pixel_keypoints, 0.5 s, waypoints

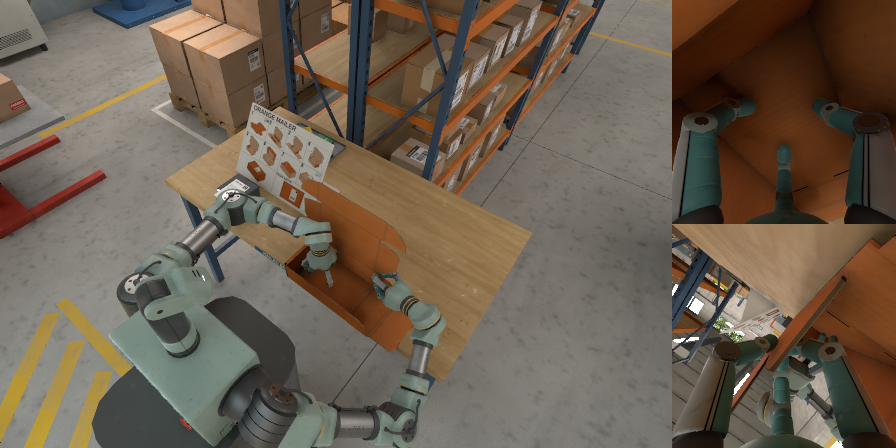R 128 173 1269, -55 -41 73, -79 54 -29, 2, tips 0 -16 146, 6 0 140, -5 -2 139. L -40 164 1340, 6 57 82, 62 -66 42, 73, tips 0 45 147, 39 -22 146, -38 -21 146. Base. Camera 1952, 1 -64 -76

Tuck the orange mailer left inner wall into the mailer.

R563609500542574501535582499t500505498i487496491m512498492 L485544507498555507479587505t500500500i498496501m496499501 B500500500
